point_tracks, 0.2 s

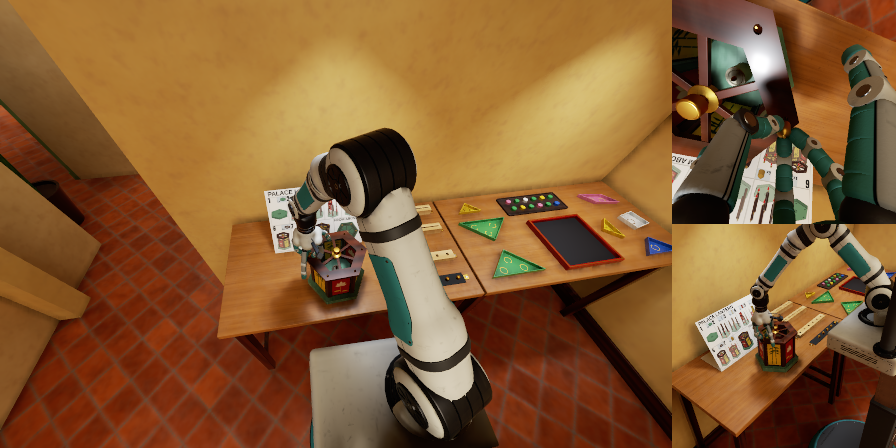R -96 107 912, 0 64 76, -89 -35 29, 9, tips 0 -14 145, 89 -29 145, 8 10 146, -7 10 147, -89 -29 145. Base. Camera 1816, 0 -64 -76
0: (306.1, 232.1, 0.820)
1: (312.4, 253.8, 0.908)
2: (305.6, 250.7, 0.916)
3: (0.000, -0.014, 0.145)
4: (0.089, -0.029, 0.145)
5: (0.008, 0.010, 0.146)
6: (-0.007, 0.010, 0.147)
7: (-0.089, -0.029, 0.145)
base: (0.000, 0.000, 0.000)

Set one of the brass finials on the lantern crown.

0: (306.3, 233.2, 0.825)
1: (311.4, 254.2, 0.914)
2: (306.7, 252.1, 0.919)
3: (0.000, 0.008, 0.131)
4: (0.090, -0.029, 0.145)
5: (-0.004, -0.006, 0.133)
6: (0.005, -0.008, 0.133)
7: (-0.089, -0.028, 0.146)
